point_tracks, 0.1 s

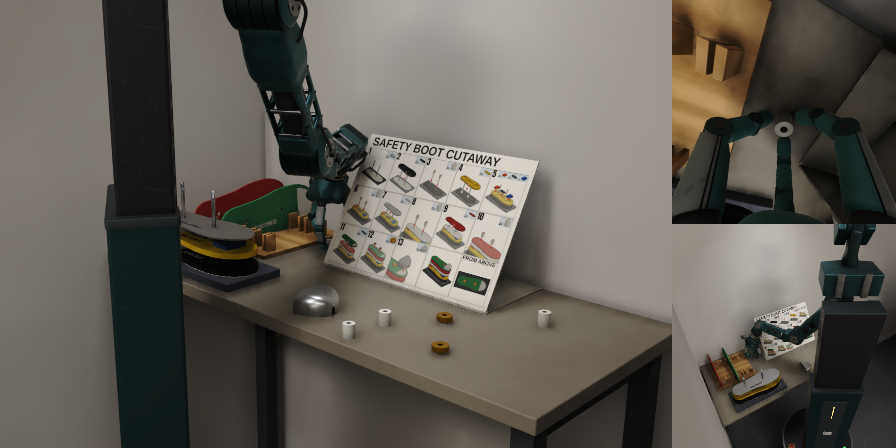R -17 36 2004, 0 96 27, 62 21 -75, 33, tips 0 -24 153, 21 12 153, -22 13 152. Base. Camera 662, 0 -96 -27
0: (327.6, 187.1, 1.972)
1: (320.4, 236.6, 2.024)
2: (335.0, 241.9, 1.984)
3: (0.000, -0.024, 0.153)
4: (0.021, 0.012, 0.153)
5: (-0.022, 0.013, 0.152)
base: (0.000, 0.000, 0.000)

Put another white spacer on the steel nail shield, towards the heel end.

0: (327.6, 187.1, 1.972)
1: (321.6, 237.0, 2.021)
2: (333.7, 241.5, 1.988)
3: (0.000, -0.018, 0.153)
4: (0.016, 0.009, 0.153)
5: (-0.018, 0.011, 0.152)
